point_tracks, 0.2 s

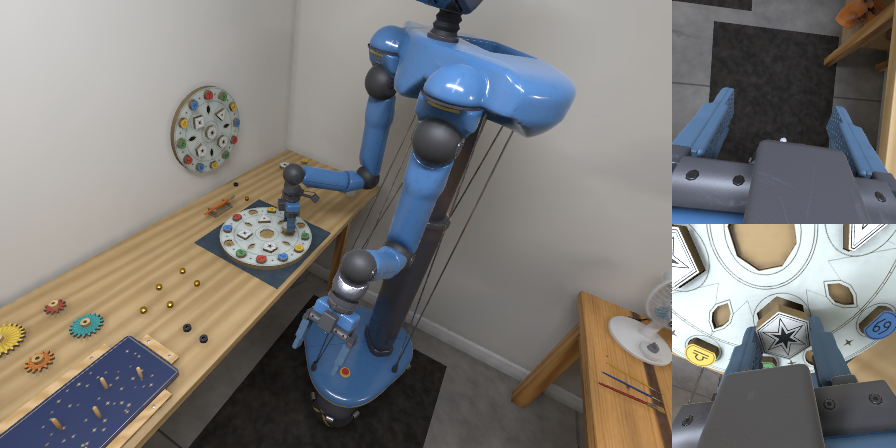R -181 3 1311, -16 78 61, -28 -63 73, 47. L -42 291 757, -41 90 14, -83 -43 36, 94. Base. Camera 880, 15 -78 -61
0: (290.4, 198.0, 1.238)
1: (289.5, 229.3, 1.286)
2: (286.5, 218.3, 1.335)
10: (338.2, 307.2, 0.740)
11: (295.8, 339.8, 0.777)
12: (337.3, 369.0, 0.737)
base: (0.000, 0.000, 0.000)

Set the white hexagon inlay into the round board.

0: (290.5, 198.6, 1.239)
1: (289.4, 228.8, 1.291)
2: (286.9, 219.9, 1.331)
10: (338.2, 307.2, 0.740)
11: (295.8, 339.7, 0.777)
12: (337.3, 369.0, 0.737)
base: (0.000, 0.000, 0.001)
